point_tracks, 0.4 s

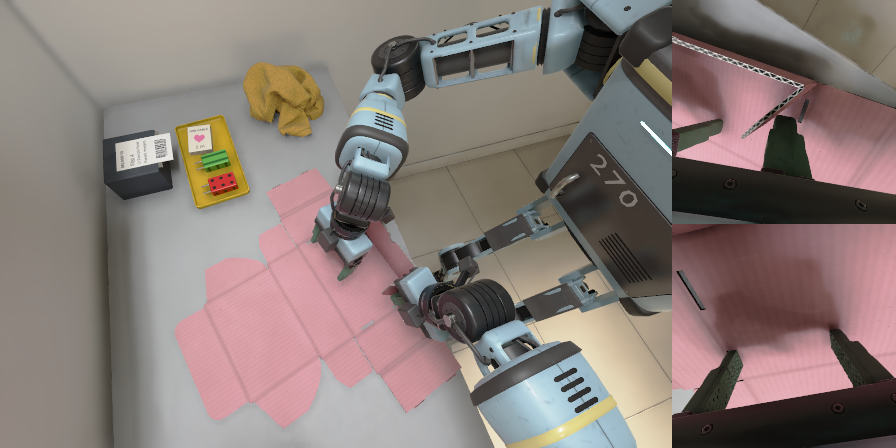R -14 68 662, -27 54 80, 57 76 -32, 90. L 122 146 605, -29 16 94, 51 86 1, 0. Base. Camera 646, 5 -42 -91
0: (345.4, 225.0, 0.566)
1: (314.3, 235.1, 0.679)
2: (343.4, 276.1, 0.644)
10: (434.3, 303.3, 0.492)
11: (400.2, 302.3, 0.605)
12: (395.1, 293.5, 0.605)
base: (0.000, 0.000, 0.000)

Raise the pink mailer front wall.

0: (345.6, 226.8, 0.576)
1: (316.0, 236.5, 0.690)
2: (344.8, 276.7, 0.654)
10: (426.4, 288.9, 0.511)
11: (394.3, 288.0, 0.625)
12: (389.4, 279.5, 0.624)
